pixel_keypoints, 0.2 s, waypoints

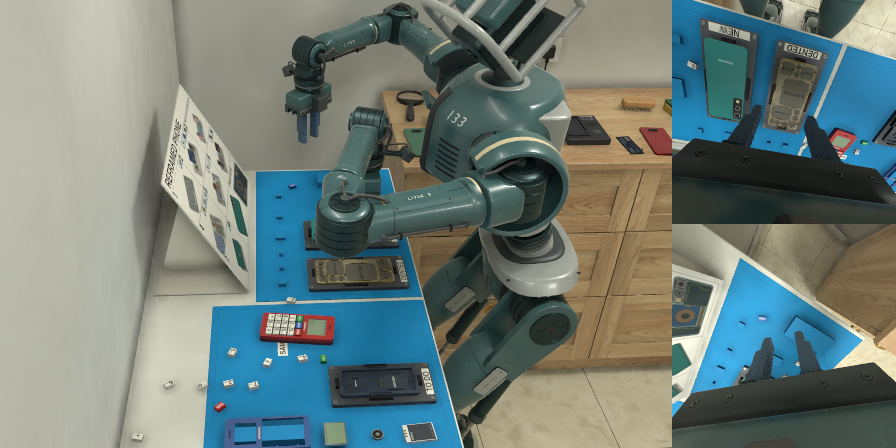R -65 -212 1877, -3 82 57, 65 -42 63, 30. L 53 -14 1590, -3 82 57, 9 58 -81, 60. Base. Camera 1032, 3 -82 -57

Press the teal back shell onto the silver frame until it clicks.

R472297500465371500479360500 L533427479532523480527488481
